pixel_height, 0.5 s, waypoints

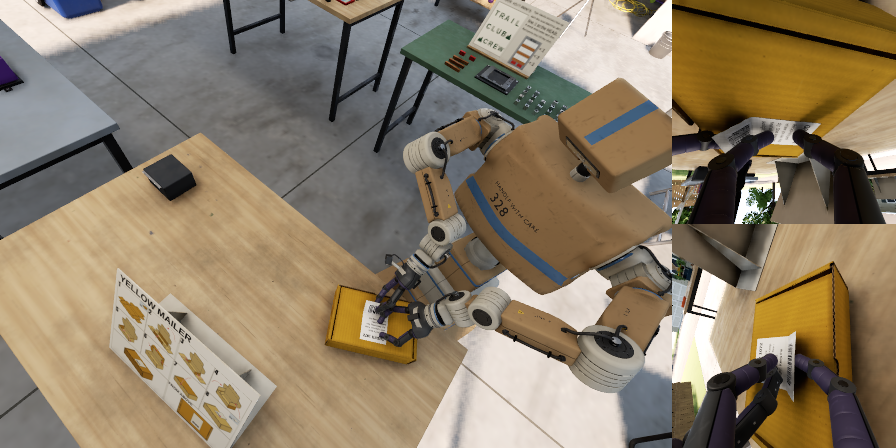R 251 846 266, -55 65 -53, 12 68 72, 17, tips 0 -15 146, 0 18 148. L 262 860 206, -63 78 -3, 4 -1 -100, 21, tips 0 18 146, 0 -19 147. Base. Camera 952, 12 84 53, 99 -15 0

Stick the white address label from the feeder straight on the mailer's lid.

R379299112503500500497t500501500i500497498 L382328084501500499508t500508503i500500500 B500500500
